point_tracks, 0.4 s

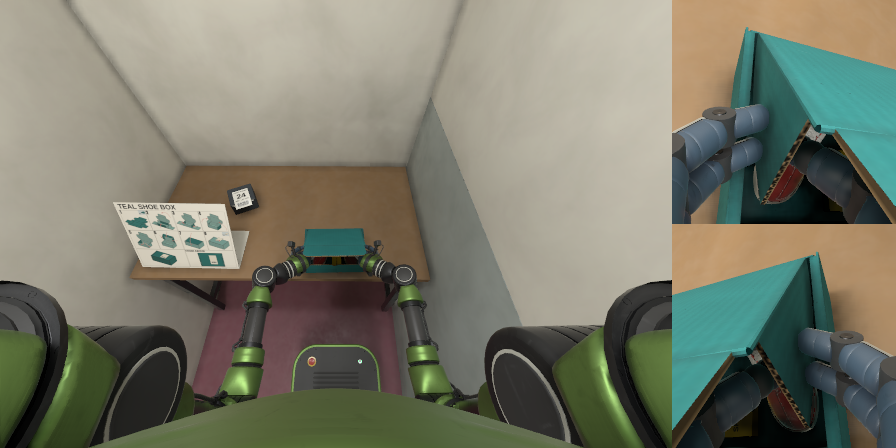R 99 100 909, -22 -30 93, 96 10 26, 1, tips 0 0 143, 12 16 146, -12 20 146. L -109 102 907, 22 -31 93, 96 -11 -26, 1, tips 0 0 143, 12 -17 145, -12 -20 146. Base. Head 0 57. Camera 941, 0 -54 -84
0: (371.0, 262.1, 0.797)
1: (357.4, 248.0, 0.906)
2: (362.4, 248.3, 0.911)
3: (0.000, 0.000, 0.143)
4: (0.012, 0.016, 0.146)
5: (-0.012, 0.020, 0.146)
10: (296.2, 263.0, 0.796)
11: (310.0, 248.6, 0.905)
12: (305.1, 249.0, 0.910)
13: (0.000, 0.000, 0.143)
14: (0.012, -0.017, 0.145)
15: (-0.012, -0.020, 0.146)
base: (0.000, 0.000, 0.000)
head: (0.000, 0.996)

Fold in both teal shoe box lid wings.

0: (370.9, 261.9, 0.798)
1: (354.2, 247.7, 0.903)
2: (365.2, 248.5, 0.915)
3: (0.000, -0.019, 0.144)
4: (0.012, 0.029, 0.146)
5: (-0.012, 0.032, 0.146)
10: (296.3, 262.7, 0.797)
11: (313.2, 248.1, 0.902)
12: (302.2, 249.1, 0.914)
13: (0.000, 0.020, 0.144)
14: (0.012, -0.030, 0.146)
15: (-0.012, -0.032, 0.146)
